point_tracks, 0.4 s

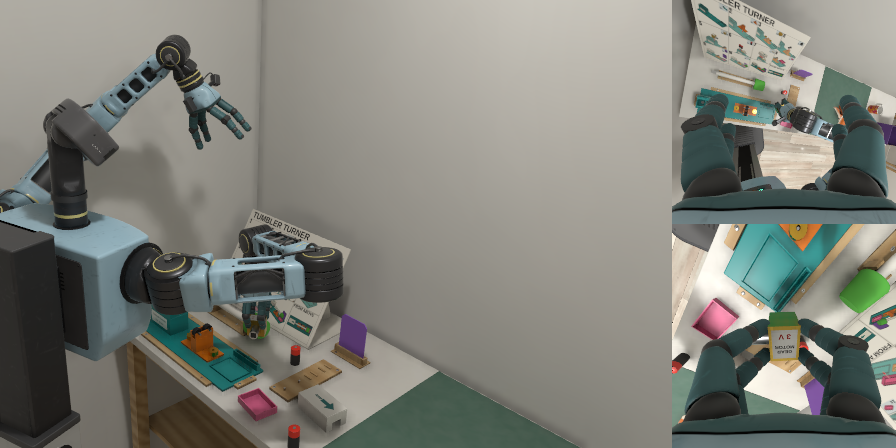R -197 238 1501, -5 91 42, 7 -41 91, 26, tips 19 -21 130, 19 21 130, -19 21 130, -19 -21 130. L -276 -214 1454, 41 78 47, 83 -11 -54, 112, tips 19 66 131, 19 -66 131, -19 -66 131, -19 66 131. Base. Camera 1697, 7 -93 -35
0: (256.1, 276.4, 1.451)
1: (254.4, 323.2, 1.481)
2: (258.0, 313.1, 1.522)
3: (0.019, -0.021, 0.130)
4: (0.019, 0.021, 0.130)
5: (-0.019, 0.021, 0.130)
6: (-0.019, -0.021, 0.130)
10: (195.6, 90.8, 1.399)
11: (241.6, 129.3, 1.419)
12: (202.1, 139.8, 1.490)
13: (0.019, 0.066, 0.131)
14: (0.019, -0.066, 0.131)
15: (-0.019, -0.066, 0.131)
16: (-0.019, 0.066, 0.131)
base: (0.000, 0.000, 0.000)

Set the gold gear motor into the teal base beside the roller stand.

0: (216.3, 263.3, 1.498)
1: (216.7, 307.2, 1.535)
2: (215.4, 300.8, 1.561)
3: (0.019, -0.003, 0.123)
4: (0.019, -0.008, 0.116)
5: (-0.019, -0.007, 0.117)
6: (-0.019, 0.006, 0.117)
10: (195.5, 90.8, 1.399)
11: (241.5, 129.2, 1.419)
12: (202.0, 139.8, 1.490)
base: (0.000, 0.000, 0.001)
